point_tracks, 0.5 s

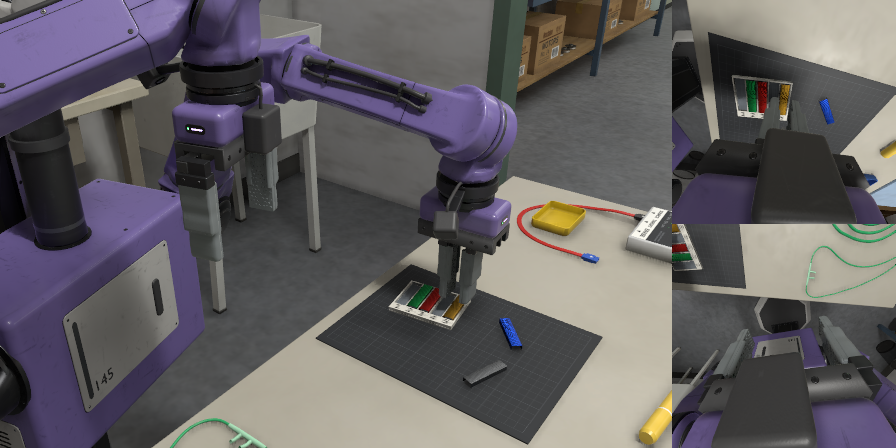R -95 -4 632, 1 88 48, -39 44 -81, 94. L 150 78 821, 1 88 48, 83 26 -50, 16. Base. Camera 500, -1 -88 -48
0: (223.8, 96.4, 0.575)
1: (264.0, 194.4, 0.678)
2: (202.4, 247.2, 0.586)
10: (464.6, 199.3, 0.764)
11: (470.2, 291.0, 0.812)
12: (443.7, 282.0, 0.830)
base: (0.000, 0.000, 0.000)

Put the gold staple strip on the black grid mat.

0: (223.6, 96.2, 0.575)
1: (263.8, 194.2, 0.678)
2: (202.2, 247.0, 0.586)
10: (463.8, 205.0, 0.767)
11: (469.8, 295.5, 0.816)
12: (442.6, 287.5, 0.832)
